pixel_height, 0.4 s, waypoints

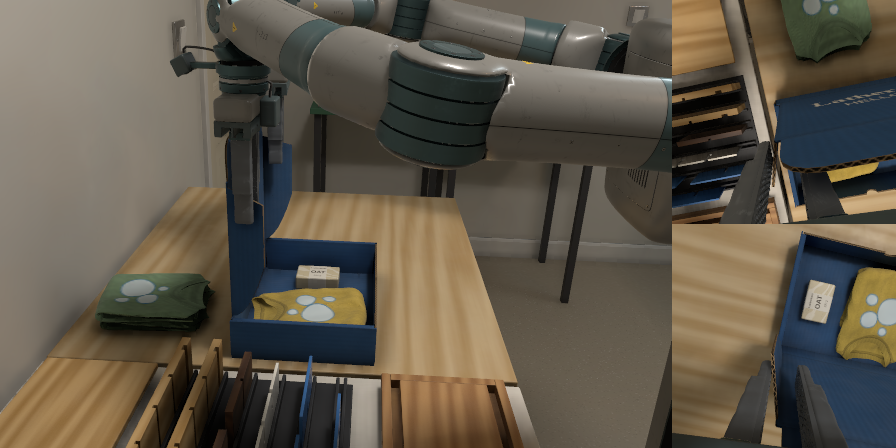R -99 322 1130, 0 100 1, 1 1 -100, 25. L -115 322 843, 0 100 0, 11 0 99, 25. Base. Camera 557, 1 37 93, 100 -3 0

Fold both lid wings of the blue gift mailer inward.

R276152236500487500499 L247209236500513500499 B500500500
